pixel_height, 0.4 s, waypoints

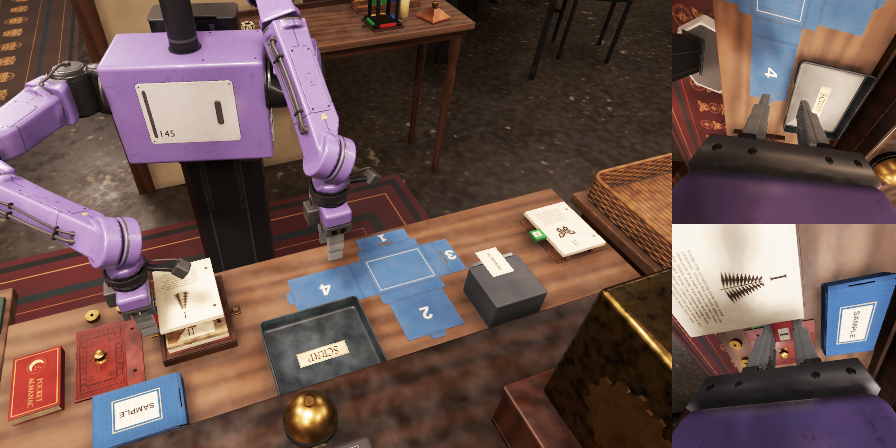R -346 767 541, 0 100 0, 34 0 -94, 27. L -11 696 666, 1 100 0, 34 0 -94, 39. Base. Camera 869, 0 69 72, 100 0 0

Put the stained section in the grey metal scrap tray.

R067326106500500500473 L254261150 B500500500
